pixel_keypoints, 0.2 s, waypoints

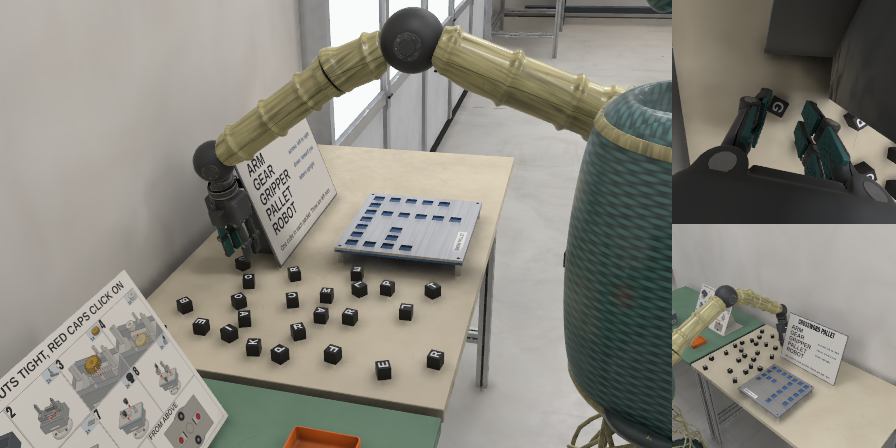R -211 51 1693, 17 78 60, 85 19 -49, 42. Base. Camera 833, -4 -90 -43

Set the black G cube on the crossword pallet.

R388468507396525508414536503 B500500500
